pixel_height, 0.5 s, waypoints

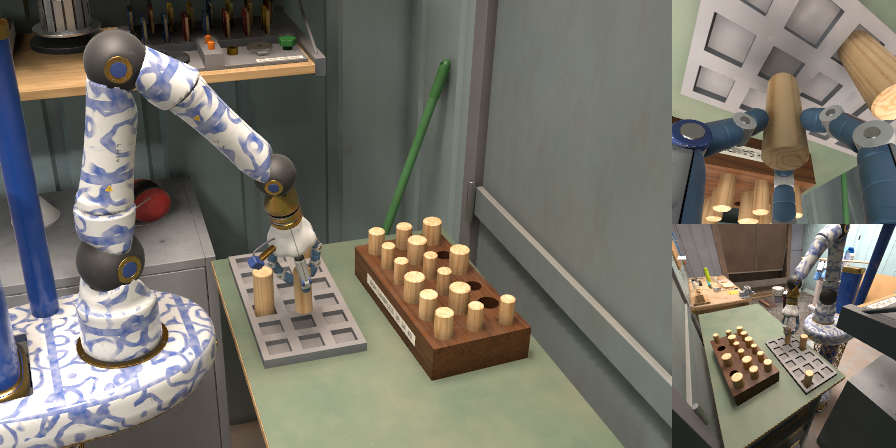R -68 867 1391, 16 96 22, -31 -17 94, 30, tips 0 -22 146, 20 12 146, -20 11 146. Base. Camera 989, 0 48 88, 100 0 0

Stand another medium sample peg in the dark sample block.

R334233198498512502485t500510496i487491494m512494495
